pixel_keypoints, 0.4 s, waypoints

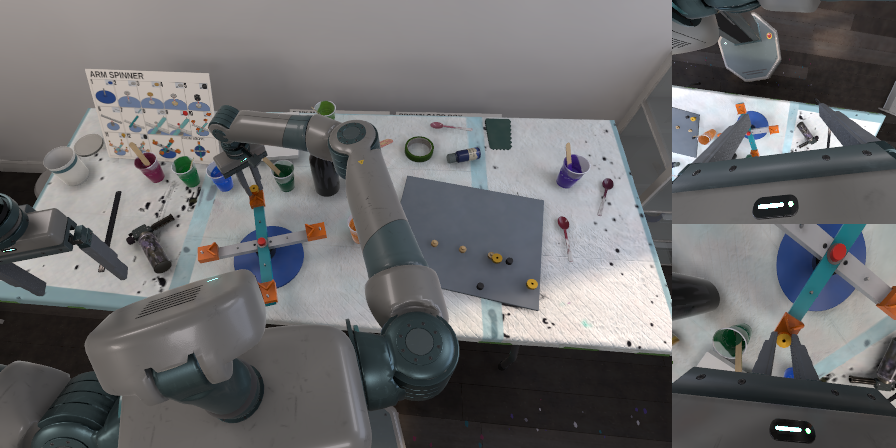R -240 -105 1210, 7 51 86, -82 52 -24, 25. L -430 92 696, 7 51 86, -98 19 -3, 128. Base. Camera 1098, -7 -51 -86

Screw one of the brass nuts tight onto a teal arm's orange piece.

R407405500421444494414445505 L196530500201593500289567500 B500500501
